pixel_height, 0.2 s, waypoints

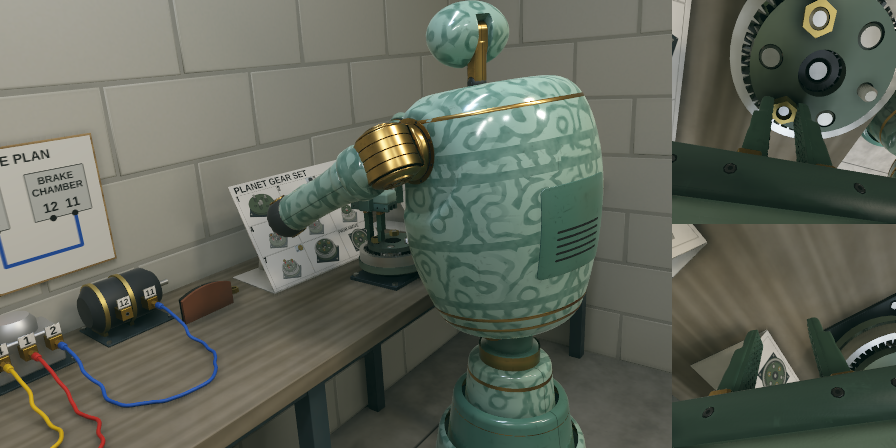R 169 411 1598, 1 100 0, 50 0 -87, 46. L 65 443 1383, 0 100 1, 81 0 -59, 22. Base. Camera 557, -2 28 96, 100 9 0

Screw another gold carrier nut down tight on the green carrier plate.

R404199146 L374235113500551501478 B500500500
